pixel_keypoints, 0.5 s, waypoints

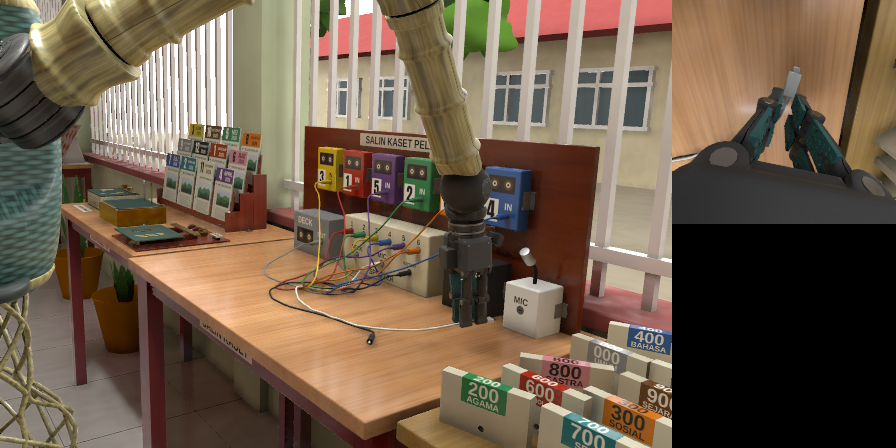R 241 162 1108, 8 97 22, 30 19 -94, 14. Base. Camera 425, 3 -98 -18

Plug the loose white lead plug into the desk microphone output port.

R658536535655624531663629547 B500500500
